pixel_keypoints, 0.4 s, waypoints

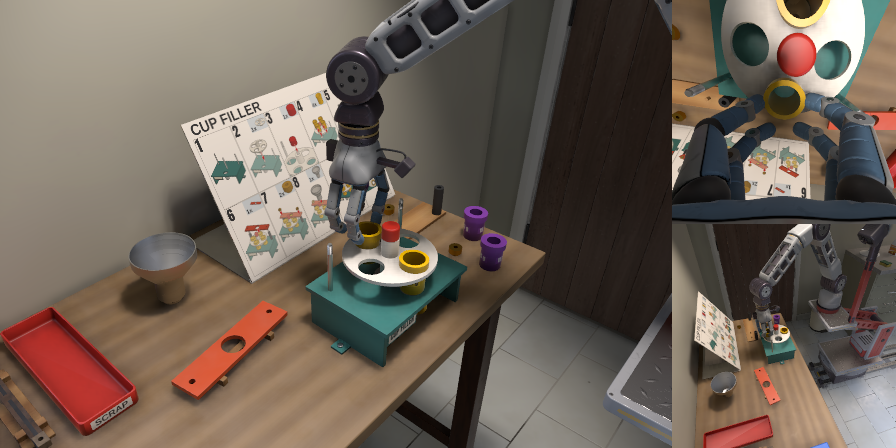R 35 -1 930, 1 84 54, -51 47 -72, 41, tips 18 -28 147, 18 29 147, -18 18 144, -18 -18 144. Base. Camera 657, -1 -84 -55

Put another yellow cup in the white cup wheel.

R521409508527497501513517513t500508498i500488497m500500500r500500500 B500500500
